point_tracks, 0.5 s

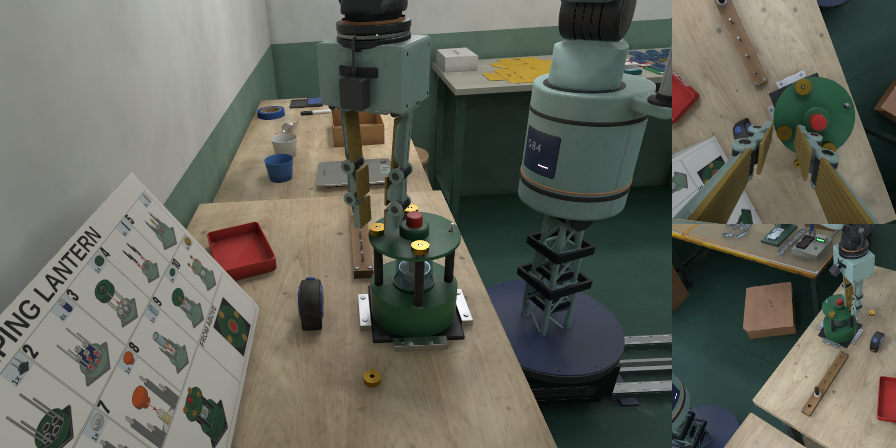R 60 -16 701, 6 87 50, 85 22 -48, 36. Base. Camera 525, -6 -87 -49
0: (374.5, 132.9, 0.642)
1: (359.3, 208.0, 0.715)
2: (393.6, 215.9, 0.688)
base: (0.000, 0.000, 0.000)

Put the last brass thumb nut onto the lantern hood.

0: (371.4, 107.9, 0.586)
1: (352.4, 197.9, 0.644)
2: (394.0, 194.7, 0.645)
